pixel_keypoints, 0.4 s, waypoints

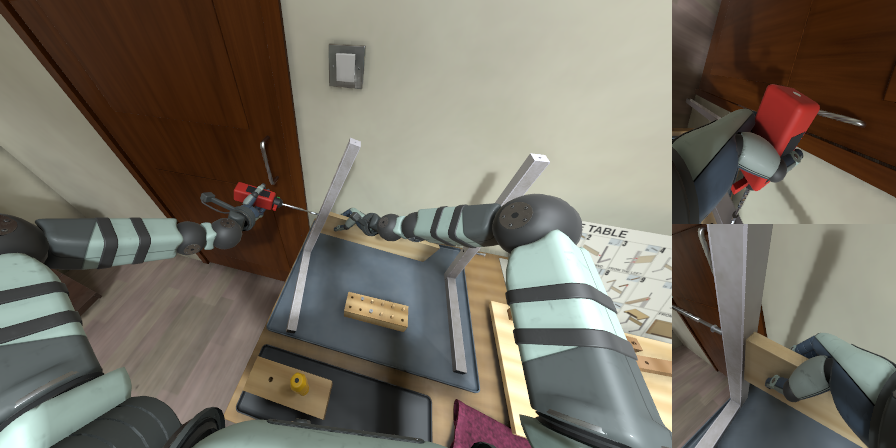R 4 4 718, -77 41 49, 7 -71 70, 9, tips 13 25 104, 17 47 105, 3 48 104, -12 48 102. L -212 -103 663, 44 -82 36, 27 -26 -93, 9, tips 18 -27 101, 19 -51 104, 3 -46 101, -10 -54 101. Base. Head 6 48. Camera 700, 0 -67 -74

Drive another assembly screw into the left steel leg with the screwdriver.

R531477502499505507500498498t506546470i499475486m502480486r501493497 L407497502431446508431449496t504465481i496532484m500504499r501506498 B500500500
